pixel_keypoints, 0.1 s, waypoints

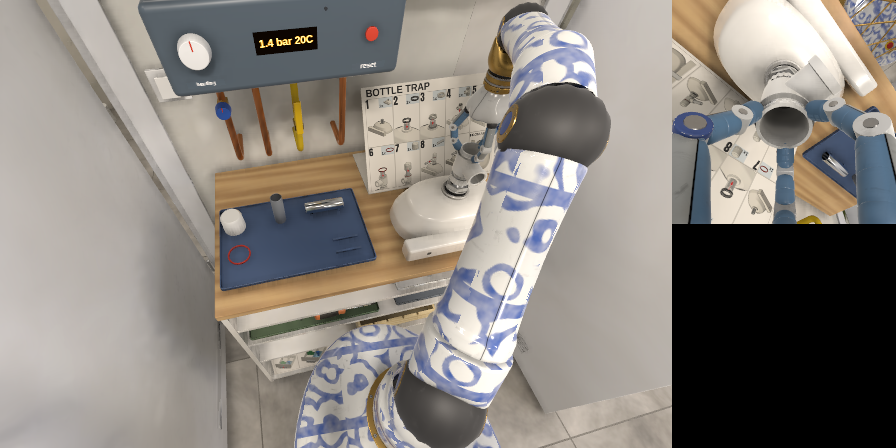R 318 -176 726, 1 62 79, -88 38 -29, 44, tips 0 -29 146, 26 15 146, -26 16 146. Base. Camera 713, 0 -61 -80

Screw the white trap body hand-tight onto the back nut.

R652316504645388487622386520t500521491i472488486m526482485 B500500500
